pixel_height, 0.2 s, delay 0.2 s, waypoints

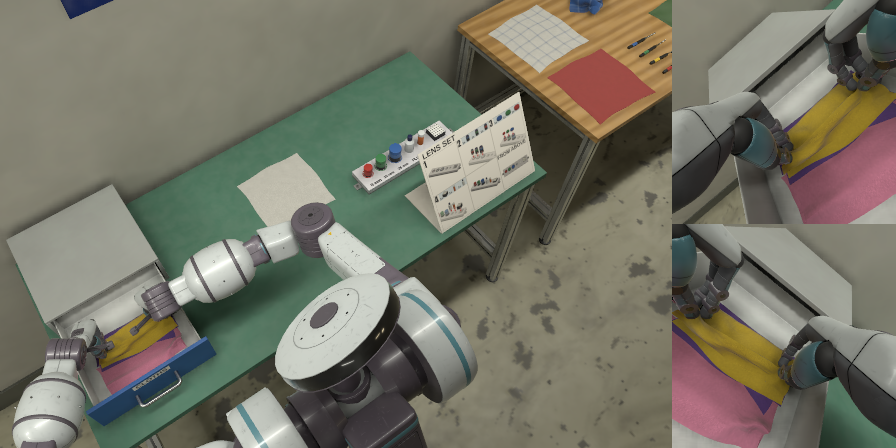R -602 1675 745, 5 100 -7, -66 8 75, 0, tips 23 62 150, 30 80 154, 6 55 152. L -757 1675 646, 4 100 -7, 39 -8 -92, 0, tips 20 -47 154, 30 -63 155, 6 -59 154. Base. Camera 1742, -4 85 53, 100 5 0

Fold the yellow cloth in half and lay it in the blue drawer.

R158317065508500505500t499508497i500494498m500499499 L101350064507500505500t503476491i498514495m501503498 B500500500
